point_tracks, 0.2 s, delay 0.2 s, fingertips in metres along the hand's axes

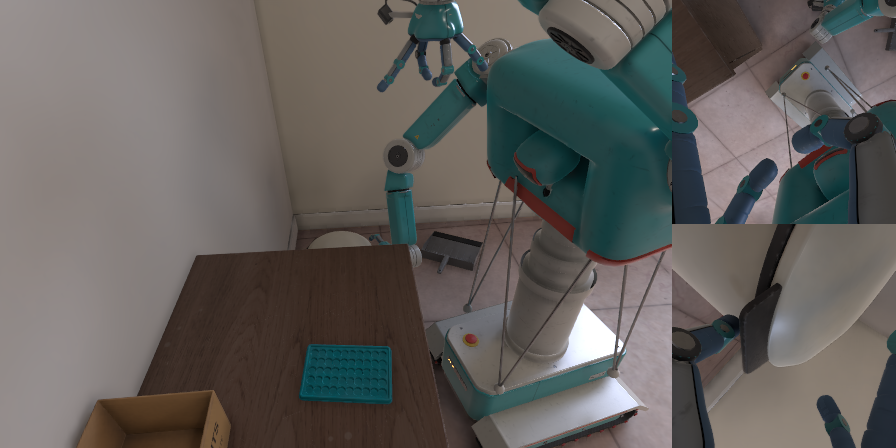R 125 100 1370, -36 2 93, -8 -100 -1, 84, tips 0 -49 123, 96 0 108, 0 49 123, -96 0 108. L 167 -245 703, 8 79 61, -26 -57 78, 20, tips 0 17 111, 92 0 112, 0 -16 111, -96 0 108. Camera 1278, -8 -79 -61
0: (389.3, 254.5, 1.258)
1: (373.2, 267.9, 1.370)
2: (370.7, 237.2, 1.369)
3 thumb: (0.000, -0.049, 0.123)
4 index: (0.096, 0.000, 0.108)
5 middle: (0.000, 0.049, 0.123)
6 ring: (-0.096, 0.000, 0.108)
10: (435.6, 4.5, 0.630)
11: (426.1, 78.4, 0.718)
12: (436.3, 85.3, 0.687)
13 thumb: (0.000, 0.017, 0.111)
14 index: (0.092, 0.000, 0.112)
15 middle: (0.000, -0.016, 0.111)
16 ring: (-0.096, 0.000, 0.108)

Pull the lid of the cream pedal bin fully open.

0: (387.6, 249.4, 1.248)
1: (371.5, 263.4, 1.361)
2: (368.9, 232.4, 1.359)
3 thumb: (0.000, -0.048, 0.124)
4 index: (0.096, 0.000, 0.109)
6 ring: (-0.096, 0.000, 0.109)
10: (435.3, 4.9, 0.629)
11: (425.7, 78.8, 0.718)
12: (435.9, 85.8, 0.687)
14 index: (0.096, 0.000, 0.108)
15 middle: (0.000, -0.017, 0.111)
